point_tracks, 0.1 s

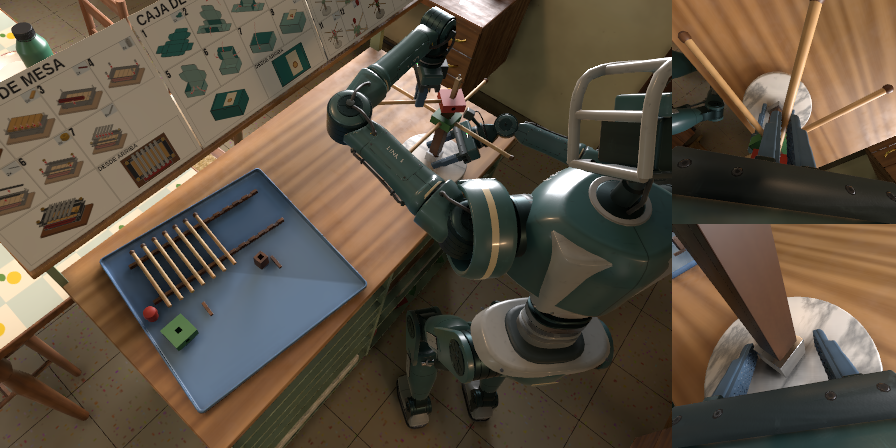R 280 -200 1397, -87 31 38, -7 -84 53, 67. L 207 -309 1210, -5 54 84, -7 -84 53, 9. Base. Camera 1916, 4 -54 -84
0: (473.5, 137.5, 1.352)
1: (435.3, 165.0, 1.374)
2: (429.9, 141.9, 1.420)
10: (428.3, 59.2, 1.109)
11: (417.3, 94.8, 1.217)
12: (419.2, 102.9, 1.202)
base: (0.000, 0.000, 0.000)

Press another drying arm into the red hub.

0: (471.5, 143.0, 1.368)
1: (434.7, 171.4, 1.395)
2: (429.3, 148.5, 1.442)
10: (427.5, 58.7, 1.111)
11: (416.2, 92.8, 1.223)
12: (418.9, 104.5, 1.200)
